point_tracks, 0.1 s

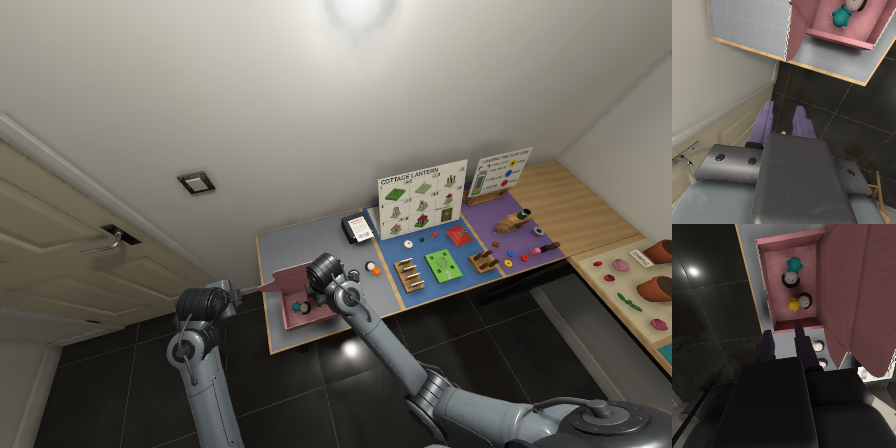R -50 226 706, -10 55 83, -33 -81 49, 31. L -312 225 687, -8 24 97, 31 93 -21, 30. Base. Camera 949, 0 -52 -85
0: (321.4, 282.3, 0.607)
1: (321.7, 302.7, 0.694)
2: (316.9, 287.2, 0.719)
10: (216.4, 299.9, 0.571)
11: (235.0, 304.6, 0.681)
12: (231.4, 288.3, 0.692)
base: (0.000, 0.000, 0.000)

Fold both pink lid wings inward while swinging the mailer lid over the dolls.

0: (321.5, 282.3, 0.607)
1: (321.9, 302.7, 0.694)
2: (317.1, 287.2, 0.719)
10: (216.6, 300.0, 0.571)
11: (235.2, 304.7, 0.681)
12: (231.6, 288.3, 0.692)
base: (0.004, 0.013, -0.048)
